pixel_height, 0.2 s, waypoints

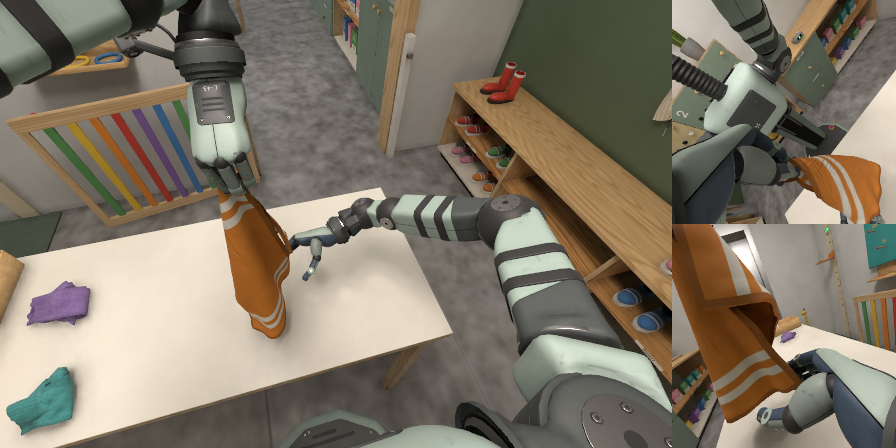R -89 564 312, -36 34 -87, -92 -1 38, 45, tips 12 11 104, 18 68 105, 4 68 105, -10 69 102. L -127 258 263, -2 99 11, -18 -11 98, 0, tips 12 -35 105, 18 -43 106, 2 -42 106, -11 -38 102. Base. Head -15 52. Camera 693, 0 79 61, 100 0 0

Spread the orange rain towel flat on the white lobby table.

R293269130500500500496t500504500i500497500m500497500r500497500 L230182435500500500500t504468483i497520490m502510495r500500500 B500500500
